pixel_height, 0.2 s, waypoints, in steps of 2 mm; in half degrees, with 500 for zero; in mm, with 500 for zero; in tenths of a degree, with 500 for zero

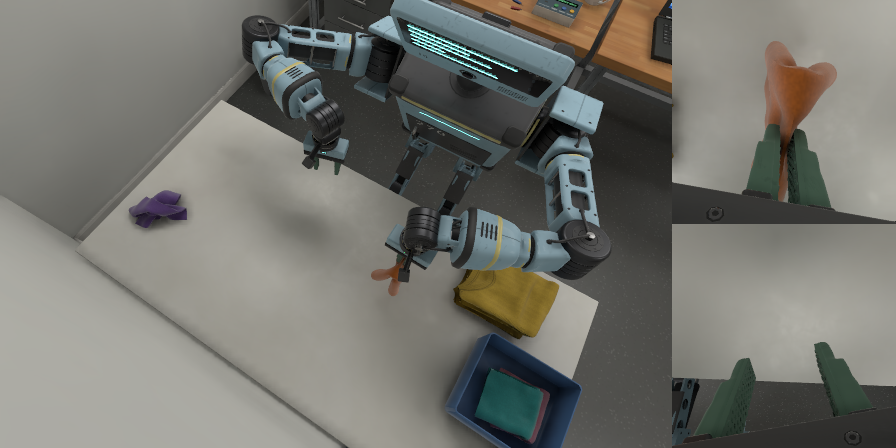R -20 933 600, 0 100 -1, -96 0 29, 50. L 178 925 320, -2 100 3, -83 -3 55, 8. Base. Camera 1898, 1 91 41, 100 -1 0

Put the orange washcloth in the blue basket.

R326167482500499500500 L413284491498502497492 B500500500
